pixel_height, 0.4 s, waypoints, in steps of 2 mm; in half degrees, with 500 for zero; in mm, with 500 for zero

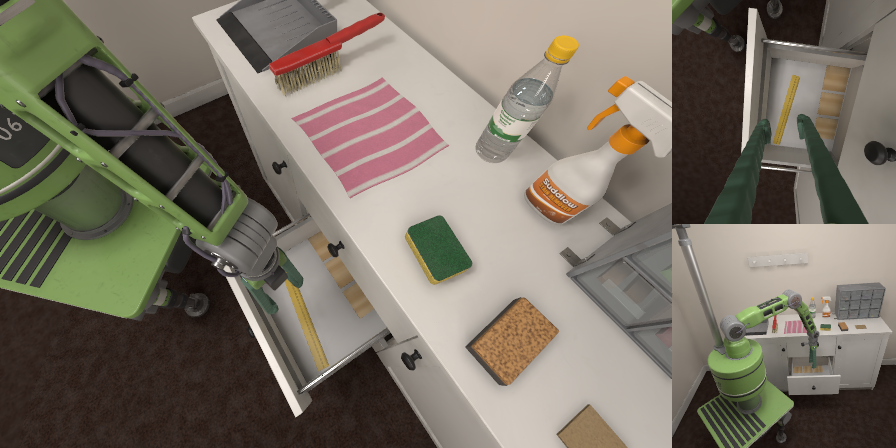R -130 667 152, 0 100 0, 67 0 74, 55. Camera 1271, -1 90 43, 100 1 0

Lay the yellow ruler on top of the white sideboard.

R291294231500547500474
